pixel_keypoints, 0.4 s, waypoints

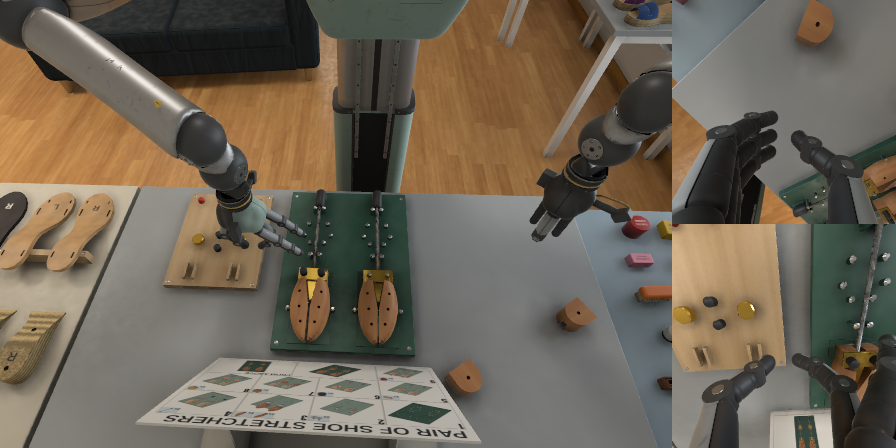R -175 41 814, 3 57 82, 100 2 -5, 18, tips 0 -19 145, 23 100 131, 0 17 146, -23 100 131. L 405 10 756, 3 57 82, -67 62 -40, 15, tips 0 17 145, 23 -16 147, 0 -15 147, -23 -15 147. Base. Camera 775, -2 -57 -82

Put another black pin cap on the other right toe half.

R361463543368513539388515538t500496500i500502498m500504500r500502498 L733448500701513502707499499t500500500i500500500m500500500r500499500 B500500500
